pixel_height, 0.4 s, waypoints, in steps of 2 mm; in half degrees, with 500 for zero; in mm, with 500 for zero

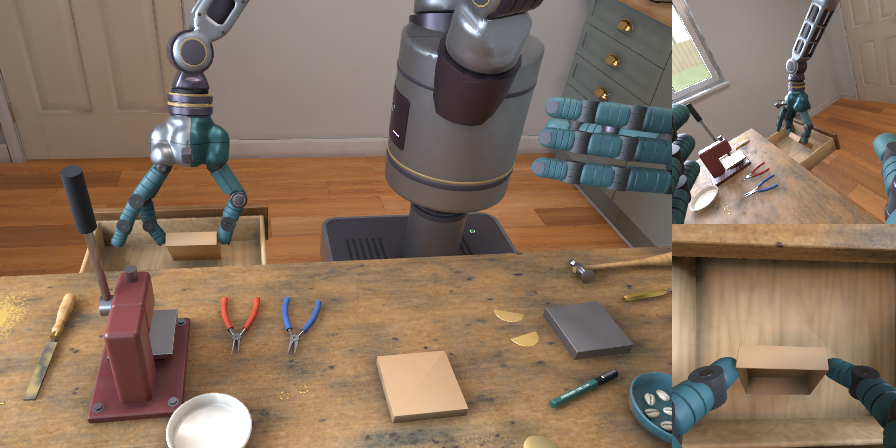R -251 701 931, -1 94 -33, -99 -6 -15, 96, tips 0 -65 232, 37 133 229, 0 59 234, -37 133 229. L 336 347 729, -92 7 38, 38 34 86, 202, tips 0 120 232, 37 -117 234, 0 -117 234, -37 -117 234. Camera 1425, 3 58 81, 100 -6 0

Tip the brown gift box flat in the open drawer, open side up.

R192248350511498500486t500504500i500500500m500493499r500500500 L560132539500500500500
